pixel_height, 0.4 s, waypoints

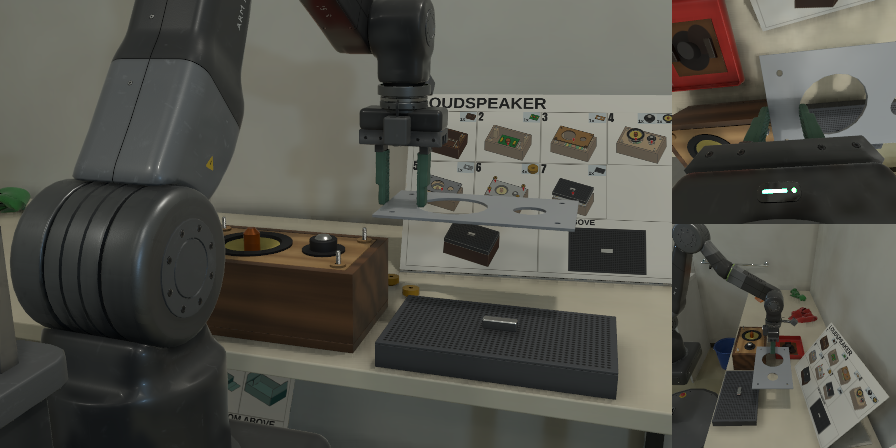R 88 230 997, 0 100 0, 94 0 -33, 42. Base. Camera 381, 0 26 97, 100 1 0

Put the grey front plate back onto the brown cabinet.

R280194156500500500490 B500500500
